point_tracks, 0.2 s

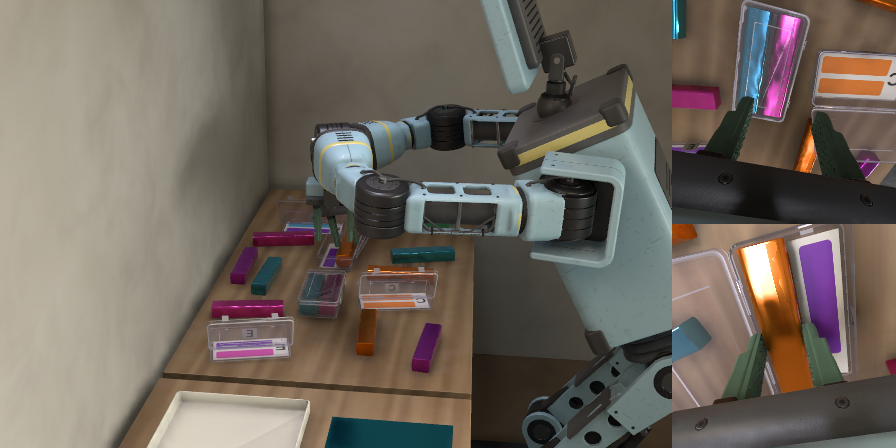R 25 38 2366, 19 92 34, -97 12 23, 34. L -4 23 2097, 1 93 36, 99 4 -12, 55. Base. Camera 950, 0 -93 -37
0: (335.8, 192.1, 2.326)
1: (356.7, 237.7, 2.360)
2: (334.6, 240.4, 2.372)
10: (332.8, 179.9, 2.054)
11: (350.8, 234.5, 2.092)
12: (315.7, 233.1, 2.101)
base: (0.000, 0.000, 0.000)

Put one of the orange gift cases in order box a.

0: (334.9, 192.9, 2.326)
1: (356.0, 238.2, 2.360)
2: (335.1, 241.1, 2.372)
10: (332.9, 180.0, 2.053)
11: (350.9, 234.6, 2.092)
12: (315.8, 233.2, 2.101)
